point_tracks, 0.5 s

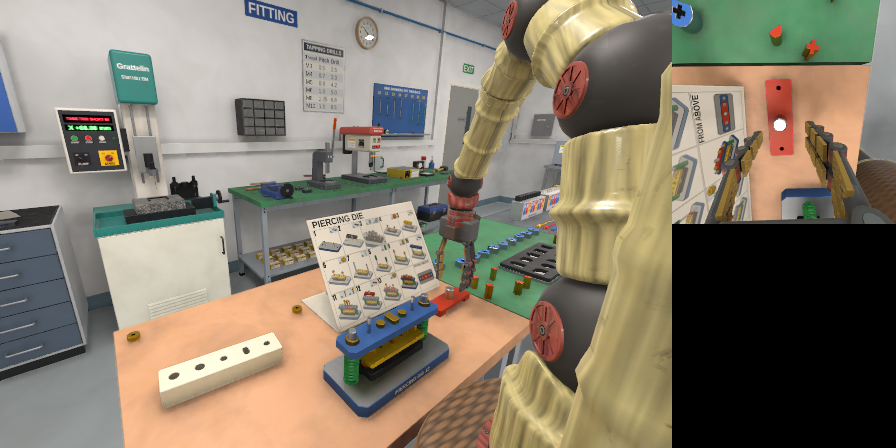R 336 155 874, -1 96 28, 63 23 -74, 68. Base. Camera 496, 1 -96 -29
0: (456.2, 237.3, 0.840)
1: (437.5, 271.3, 0.906)
2: (465.5, 282.2, 0.841)
base: (0.000, 0.000, 0.000)

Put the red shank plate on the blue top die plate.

0: (455.4, 242.2, 0.857)
1: (437.2, 275.0, 0.924)
2: (464.5, 286.1, 0.859)
